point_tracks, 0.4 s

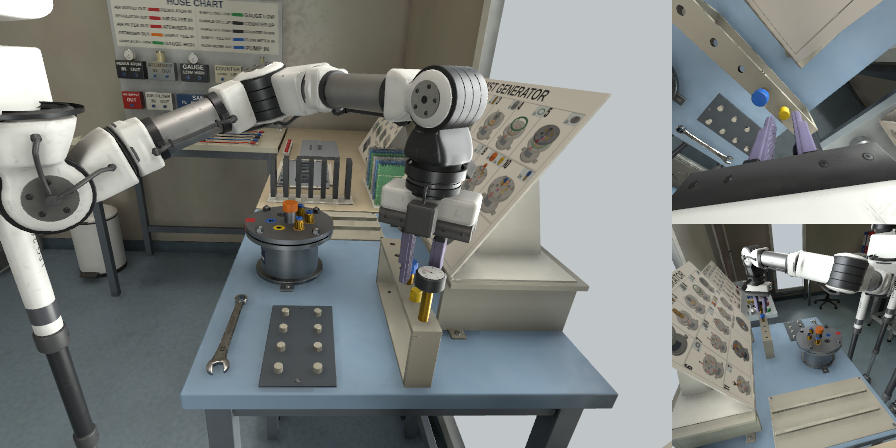R 108 69 498, -5 91 41, 89 23 -40, 24. Camera 1237, 5 -92 -40
0: (431.0, 188.7, 0.449)
1: (401.4, 270.5, 0.507)
2: (433.7, 279.9, 0.489)

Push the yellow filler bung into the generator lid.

0: (431.0, 195.1, 0.454)
1: (401.4, 275.5, 0.512)
2: (433.3, 284.9, 0.494)
